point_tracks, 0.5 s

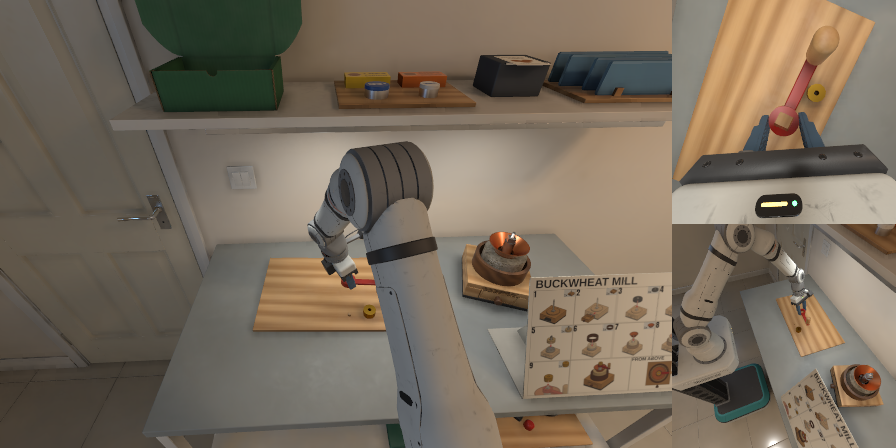R 33 160 885, 26 67 69, 47 54 -70, 41. Base. Camera 784, 0 -79 -61
0: (335.8, 253.1, 0.801)
1: (341.4, 271.2, 0.906)
2: (351.7, 285.2, 0.863)
base: (0.000, 0.000, 0.000)

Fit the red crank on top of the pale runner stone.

0: (381.6, 236.5, 0.773)
1: (383.9, 258.7, 0.873)
2: (393.7, 270.5, 0.836)
